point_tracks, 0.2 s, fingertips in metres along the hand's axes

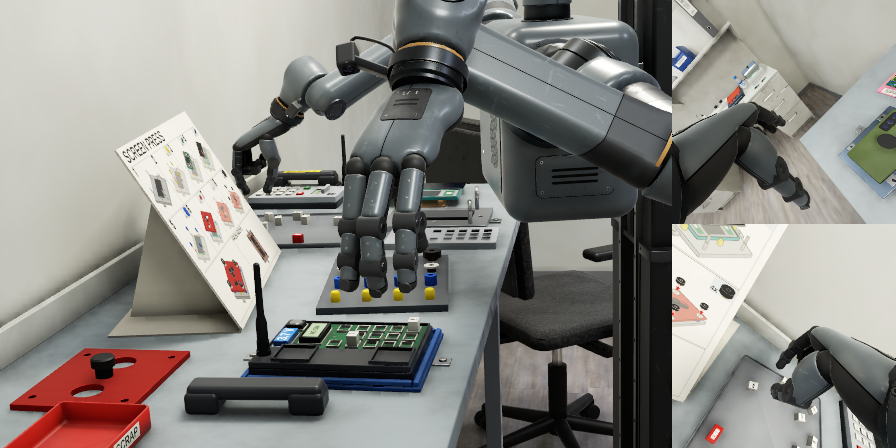R -148 -71 1896, 4 97 24, -97 -2 24, 12, tips 17 27 123, 25 66 125, 6 44 75, -13 40 67. L 45 25 810, 8 98 21, 41 -22 88, 96, tips 17 13 122, 29 -106 123, 6 -107 125, -18 -107 121. Base. Camera 460, -6 -97 -23
0: (251.7, 121.0, 1.868)
1: (263.7, 185.0, 1.893)
2: (247.6, 184.8, 1.900)
3 thumb: (0.017, 0.027, 0.123)
4 index: (0.025, 0.066, 0.125)
5 middle: (0.006, 0.044, 0.075)
6 ring: (-0.013, 0.040, 0.067)
10: (380.8, 104.1, 0.786)
11: (416.1, 237.6, 0.862)
12: (362.9, 273.7, 0.759)
13 thumb: (0.017, 0.013, 0.122)
14 index: (0.029, -0.106, 0.123)
15 middle: (0.006, -0.107, 0.125)
16 ring: (-0.018, -0.107, 0.121)
base: (0.000, 0.000, 0.000)

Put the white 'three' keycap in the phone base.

0: (253.1, 137.1, 1.874)
1: (264.8, 200.7, 1.899)
2: (248.8, 200.4, 1.907)
4 index: (0.025, 0.065, 0.125)
10: (380.5, 104.0, 0.786)
11: (415.9, 237.6, 0.862)
12: (362.7, 273.6, 0.759)
